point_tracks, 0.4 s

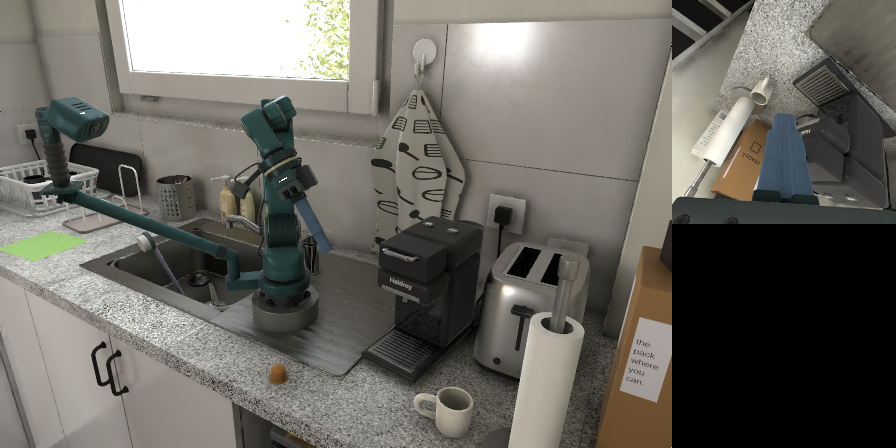R -18 36 784, 49 87 4, 9 -10 99, 0. Camera 569, 0 -93 -36
0: (289.6, 182.4, 0.779)
1: (323.6, 245.4, 0.774)
2: (325.0, 243.6, 0.794)

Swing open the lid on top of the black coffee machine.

0: (293.6, 195.8, 0.746)
1: (344.6, 249.1, 0.760)
2: (342.2, 247.1, 0.780)
